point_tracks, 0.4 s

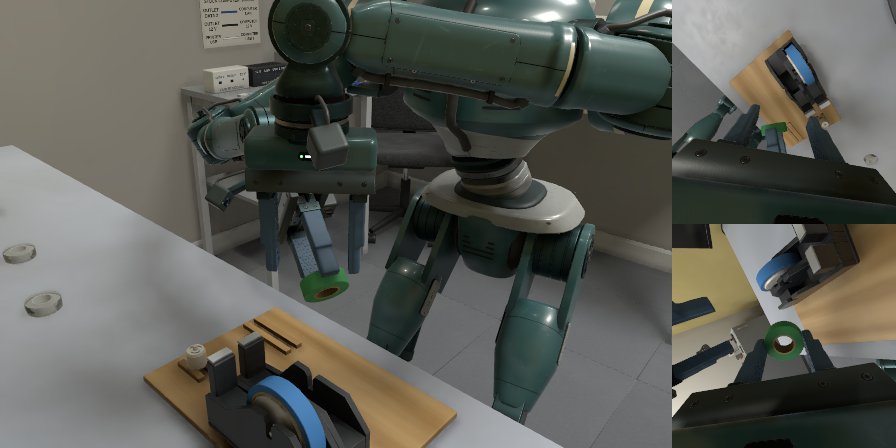R -17 58 610, 32 85 -41, -24 50 83, 49. L -21 31 520, -1 91 41, -100 -3 5, 66. Base. Camera 466, 0 -91 -41
0: (288.8, 186.1, 0.660)
1: (327.4, 261.4, 0.581)
2: (313.6, 287.5, 0.639)
10: (310.9, 131.9, 0.471)
11: (267.4, 254.6, 0.522)
12: (357.7, 257.3, 0.519)
base: (0.000, 0.000, 0.000)

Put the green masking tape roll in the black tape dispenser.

0: (289.5, 239.5, 0.668)
1: (328.6, 274.4, 0.559)
2: (326.4, 319.4, 0.589)
10: (327.2, 127.3, 0.485)
11: (284.9, 255.2, 0.522)
12: (368.7, 242.0, 0.547)
